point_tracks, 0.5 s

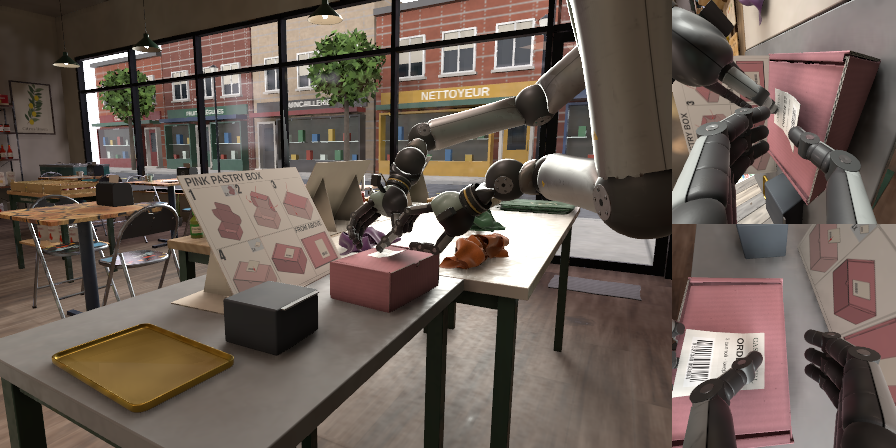R 76 40 1028, -46 82 -32, -78 -22 58, 48, tips 0 -34 145, 23 31 147, 0 32 147, -23 32 147. L 163 32 953, -64 48 59, 46 87 -21, 22, tips 0 14 144, 23 -24 147, 0 -25 145, -23 -24 146. Base. Camera 1115, -1 -99 -17
0: (389.9, 198.6, 1.067)
1: (380.3, 244.0, 1.009)
2: (355.9, 237.0, 1.048)
3: (0.000, -0.034, 0.145)
4: (0.023, 0.031, 0.147)
5: (0.000, 0.032, 0.147)
6: (-0.023, 0.032, 0.147)
10: (456.3, 209.8, 0.882)
11: (415.9, 246.2, 0.948)
12: (406.4, 229.3, 0.957)
13: (0.000, 0.014, 0.144)
14: (0.023, -0.024, 0.147)
15: (0.000, -0.025, 0.145)
16: (-0.023, -0.024, 0.146)
base: (0.000, 0.000, 0.000)

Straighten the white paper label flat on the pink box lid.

0: (390.3, 200.3, 1.067)
1: (380.4, 246.0, 1.010)
2: (356.2, 238.7, 1.049)
3: (0.000, -0.033, 0.145)
5: (0.000, 0.031, 0.147)
10: (458.0, 209.4, 0.880)
11: (417.6, 246.2, 0.947)
12: (407.8, 228.8, 0.956)
14: (0.023, -0.025, 0.147)
15: (0.000, -0.026, 0.146)
